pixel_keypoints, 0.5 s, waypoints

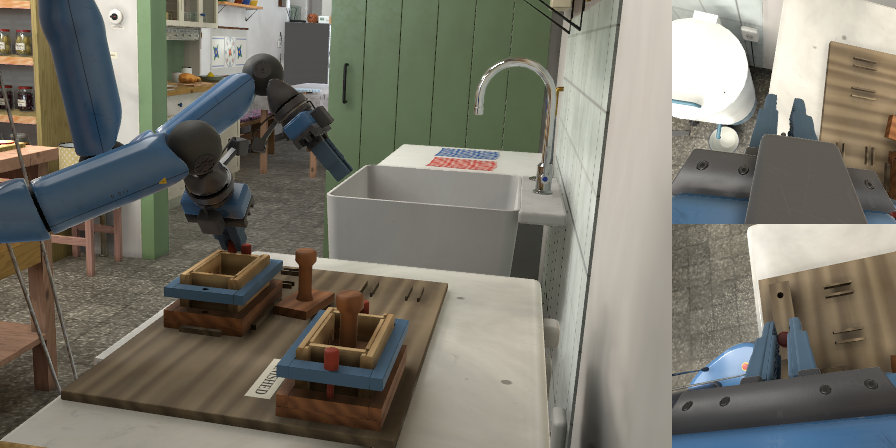R -164 25 1248, 13 58 80, 97 9 -23, 14. L 10 -96 1406, 63 77 1, -23 20 -95, 17. Base. Camera 397, 4 -97 -23

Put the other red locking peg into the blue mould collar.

R377395479390468480403470482 L463343499502422500507417500 B499500500
